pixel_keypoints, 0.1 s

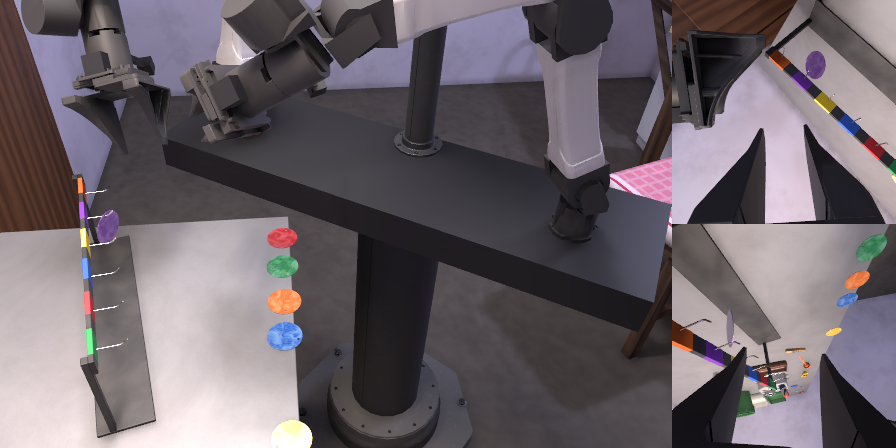R -279 -119 877, 21 98 6, 97 -19 -17, 60. L -166 -125 767, -83 35 43, 41 91 6, 32. Camera 1480, 1 -76 -66

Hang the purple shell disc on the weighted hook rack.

R291253501285384501335366501 L443288500377379500360323500
